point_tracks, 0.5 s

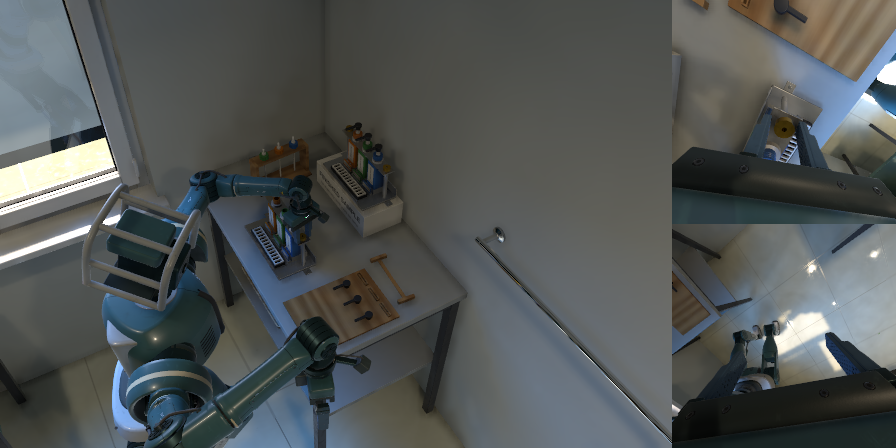R -35 348 1286, -1 69 72, 16 71 -68, 110. L -106 38 2033, -1 69 72, -74 48 -47, 35. Base. Camera 1640, 1 -69 -72
0: (317.1, 363.9, 1.200)
1: (313.3, 367.7, 1.331)
2: (322.4, 425.7, 1.242)
10: (300.5, 208.4, 1.946)
11: (294.9, 239.4, 2.020)
12: (308.2, 230.8, 2.046)
base: (0.000, 0.000, 0.000)

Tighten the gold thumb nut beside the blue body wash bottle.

10: (300.5, 208.5, 1.946)
11: (297.8, 237.8, 2.024)
12: (305.4, 232.4, 2.041)
